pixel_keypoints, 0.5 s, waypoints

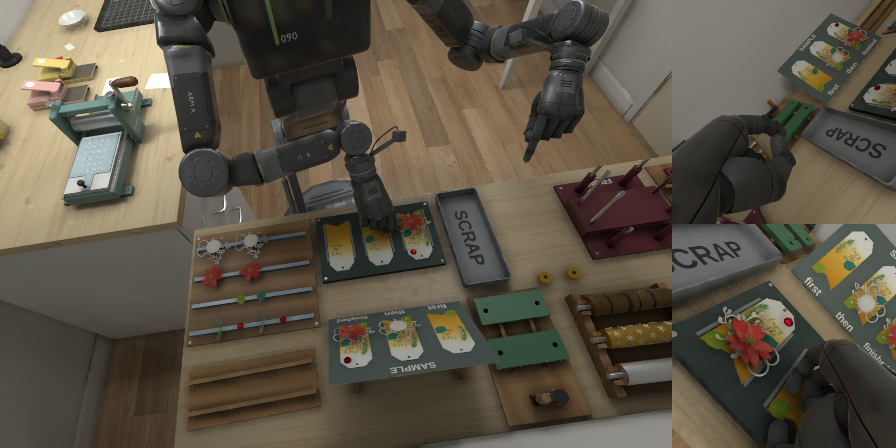R 106 -8 855, 10 50 86, 37 78 -50, 16, tips 17 25 107, 17 69 108, 6 44 74, -10 41 66, -21 39 60. L 410 -170 734, 0 71 70, 32 -67 67, 0, tips 33 -78 94, 29 -110 122, 6 -40 64, -10 -38 59, -22 -38 55. Base. Camera 747, -9 -50 -86

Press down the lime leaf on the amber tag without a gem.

R541445503535475507543497505t500500500i500500500m500500500r500500500l500500500 L720292500t500500500i500500500m500500500r500500500l500500500 B500500500
